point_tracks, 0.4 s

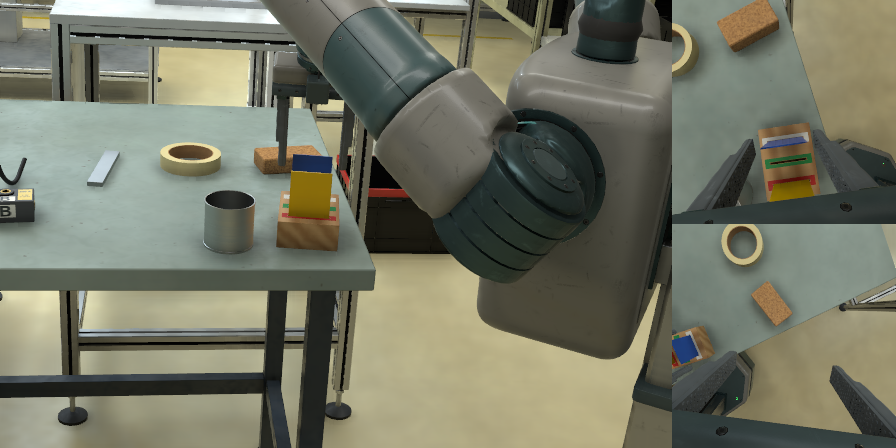R 30 -332 1687, -8 91 40, 43 -33 84, 128. L -35 -100 1525, -7 78 63, 100 7 3, 80. Camera 634, 8 -91 -40
0: (359.1, -49.1, 1.639)
1: (333.6, 31.9, 1.625)
2: (370.7, 17.2, 1.749)
10: (316.7, 88.3, 1.450)
11: (344.6, 159.0, 1.526)
12: (278.7, 154.3, 1.523)

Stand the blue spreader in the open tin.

0: (359.3, -49.2, 1.639)
1: (333.8, 31.8, 1.625)
2: (370.8, 17.1, 1.749)
10: (316.7, 92.3, 1.453)
11: (344.4, 162.7, 1.530)
12: (278.7, 157.9, 1.526)
